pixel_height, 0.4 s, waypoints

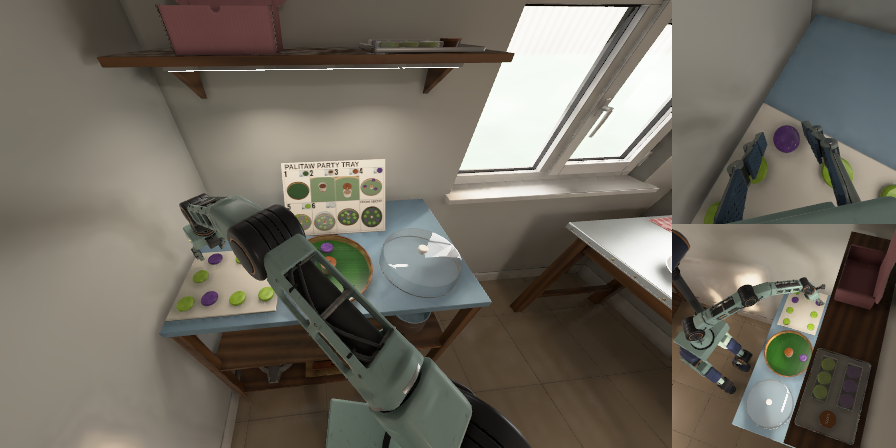R -452 607 545, -34 89 30, 66 1 75, 63. Camera 672, 0 66 75, 100 0 0

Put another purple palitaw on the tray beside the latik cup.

R213255034500500501500
